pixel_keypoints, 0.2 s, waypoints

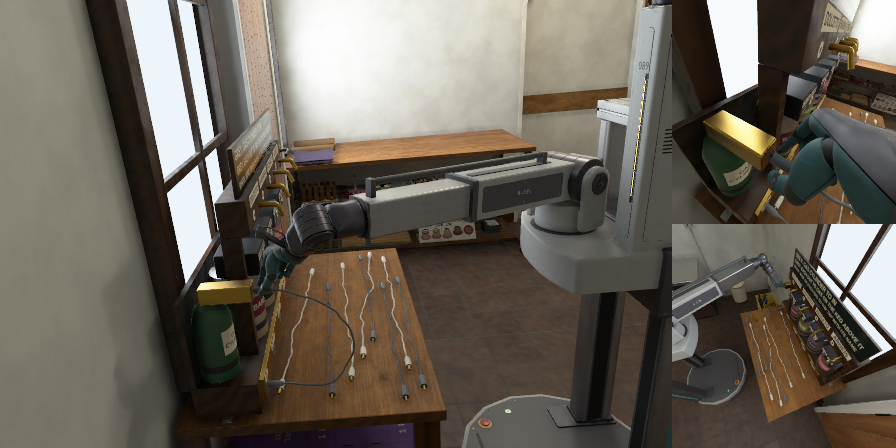R -164 138 1099, -43 88 22, -20 -33 92, 12, tips 15 26 121, 15 72 123, 7 33 76, -8 29 71, -18 31 63. Base. Camera 798, -8 -94 -34

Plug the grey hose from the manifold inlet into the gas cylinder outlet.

R447521500426595503425588497t500500500i500497500m499502507r500502504l500502506 B500500500
